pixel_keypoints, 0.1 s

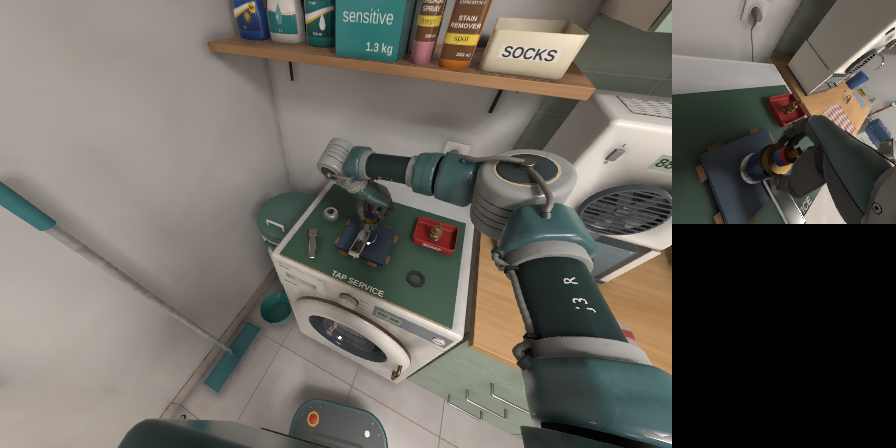R 103 -29 653, -1 67 74, 99 -8 8, 39, tips 7 20 124, 24 75 125, 6 73 125, -10 42 56, -22 42 51. Base. Head 12 48. Camera 602, 0 -67 -75

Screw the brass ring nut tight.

R539433506526480517542486492t507509499i500496499m500496499r500501500l500500500 B500500501
